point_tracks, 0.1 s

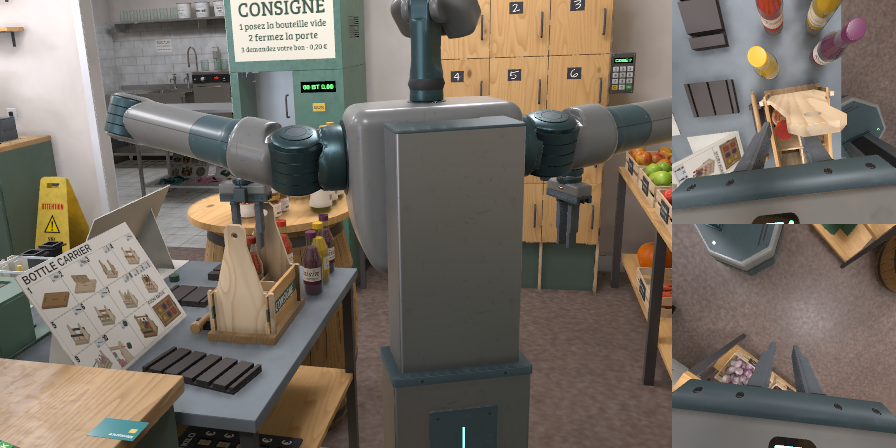R 619 47 1798, 5 96 28, -31 -25 92, 30. L -228 51 1776, 5 96 28, 97 2 -24, 48. Base. Camera 724, -5 -96 -28
0: (567.2, 197.1, 1.765)
1: (571.0, 242.9, 1.775)
2: (559.4, 237.9, 1.821)
10: (245.1, 198.4, 1.743)
11: (261.2, 242.5, 1.768)
12: (237.2, 241.9, 1.784)
base: (0.000, 0.000, 0.000)

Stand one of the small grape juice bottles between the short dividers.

0: (567.1, 197.0, 1.765)
1: (570.9, 242.9, 1.775)
2: (559.3, 237.8, 1.821)
10: (244.8, 196.1, 1.741)
11: (260.9, 240.3, 1.766)
12: (236.9, 239.7, 1.783)
